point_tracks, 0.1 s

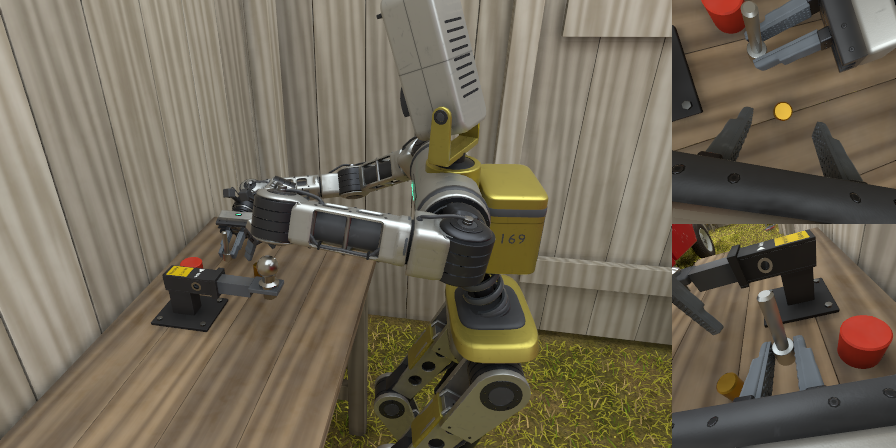R -279 73 1289, -19 78 -59, -98 -8 20, 22. L -189 63 1253, -32 64 70, 67 -36 64, 66. Base. Camera 729, -3 -88 -47
0: (241.3, 215.4, 1.360)
1: (234.9, 252.0, 1.285)
2: (219.8, 250.5, 1.293)
10: (270.9, 217.1, 1.170)
11: (272.9, 241.6, 1.281)
12: (246.4, 255.0, 1.226)
base: (0.000, 0.000, 0.000)

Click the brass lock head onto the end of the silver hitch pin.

0: (241.3, 215.3, 1.360)
1: (230.8, 251.5, 1.287)
2: (223.6, 250.7, 1.291)
10: (270.8, 218.8, 1.173)
11: (272.7, 243.1, 1.284)
12: (246.3, 256.6, 1.229)
